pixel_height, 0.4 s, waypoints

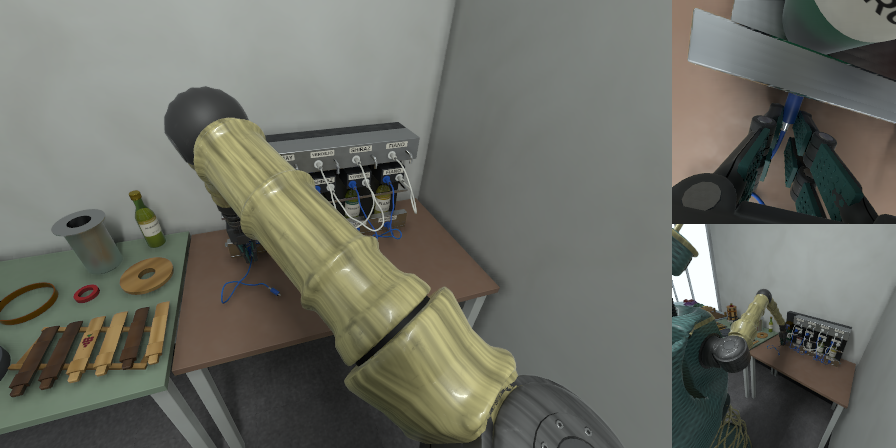R -298 718 780, 7 99 7, 95 -9 28, 14. Base. Head -42 37. Camera 762, 0 60 80, 100 0 0

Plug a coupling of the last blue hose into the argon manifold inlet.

R249250045503500501486 B500500500 E501500
